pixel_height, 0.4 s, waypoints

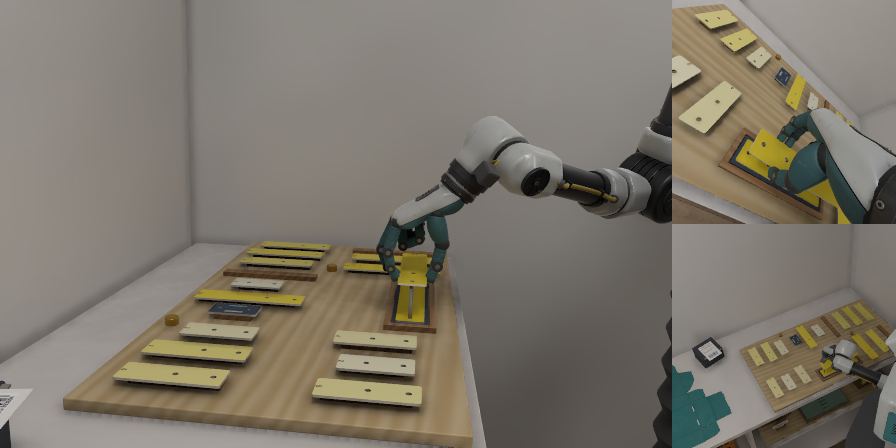R 122 254 907, -2 100 4, -99 -2 14, 36, tips 16 21 124, 24 72 125, 6 72 125, -10 43 56, -22 42 51. Base. Camera 341, 0 20 98, 100 -2 0

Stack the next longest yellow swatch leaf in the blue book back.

R411273084500500500485t501523494i499489498m500488496r500500500l500500500 B500500500
